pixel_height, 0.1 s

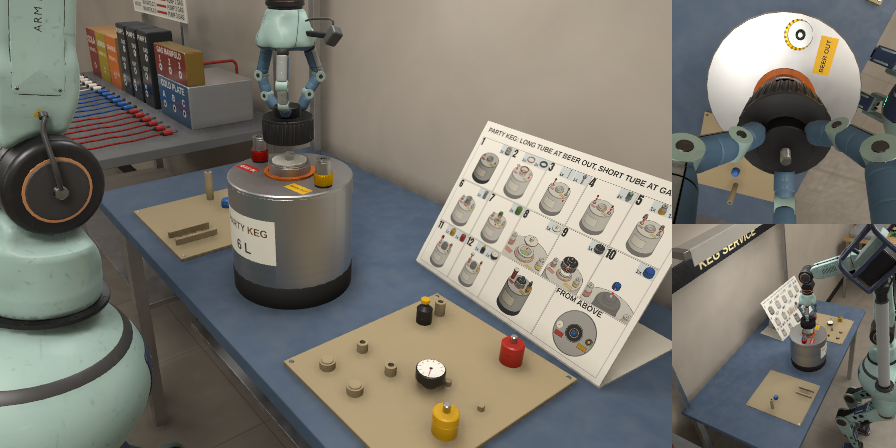R -77 236 940, 0 100 0, -90 0 -44, 35, tips 0 -24 146, 22 13 146, -23 14 146. Base. Camera 556, 0 43 90, 100 -1 0

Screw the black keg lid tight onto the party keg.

R288115301499500501485t500532481i461477470m539476469
